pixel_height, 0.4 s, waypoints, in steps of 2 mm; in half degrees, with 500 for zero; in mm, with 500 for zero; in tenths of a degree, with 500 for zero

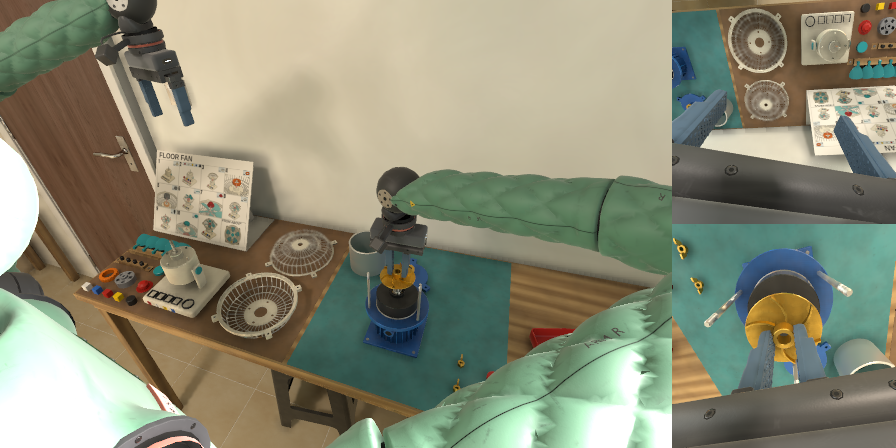R 91 580 602, 0 100 0, -93 0 38, 21. L -359 237 739, 0 100 0, -78 0 63, 110. Base. Camera 1571, -5 59 81, 100 8 0

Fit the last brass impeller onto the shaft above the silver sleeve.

R396272491500500500489 L170113667 B500500500
